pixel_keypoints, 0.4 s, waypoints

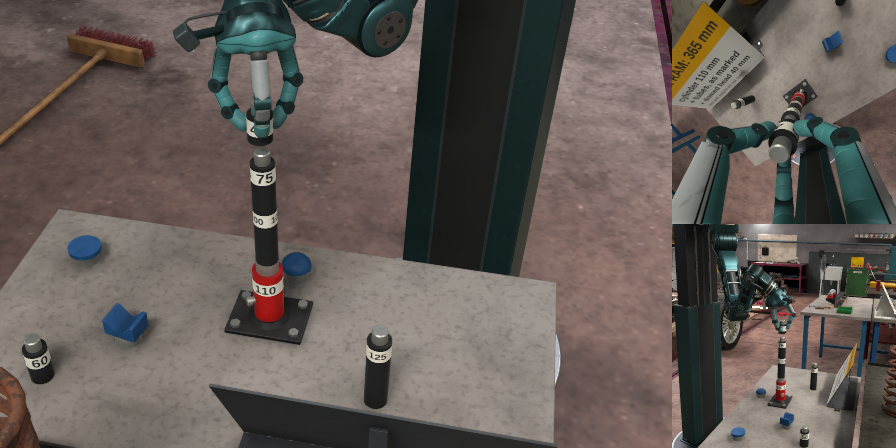R -92 -124 1055, 2 89 46, -18 -45 88, 24, tips 0 -19 150, 18 11 151, -18 10 151. Base. Camera 924, 2 -77 -64

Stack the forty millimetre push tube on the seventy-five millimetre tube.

R418206502425359508423346496t500529482i461479468m538478468 B500500500
